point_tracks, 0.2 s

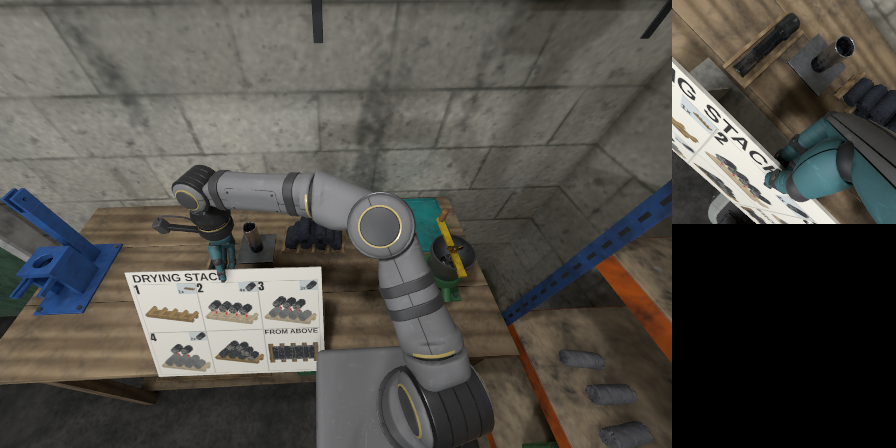R -244 114 573, 2 99 12, -2 -12 99, 0, tips 13 34 104, 17 44 105, 5 44 104. Base. Head -3 50. Camera 761, 0 -64 -77
0: (219.7, 220.6, 0.559)
1: (221.7, 276.6, 0.563)
2: (225.4, 273.7, 0.583)
3: (0.013, 0.034, 0.104)
4: (0.017, 0.044, 0.105)
5: (0.005, 0.044, 0.104)
base: (0.000, 0.000, 0.000)
head: (-0.051, 0.872)

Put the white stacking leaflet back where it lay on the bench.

0: (219.0, 215.9, 0.549)
1: (221.0, 273.0, 0.553)
2: (224.7, 270.2, 0.572)
3: (0.017, 0.062, 0.089)
4: (0.016, 0.026, 0.096)
5: (0.004, 0.037, 0.100)
head: (-0.050, 0.871)
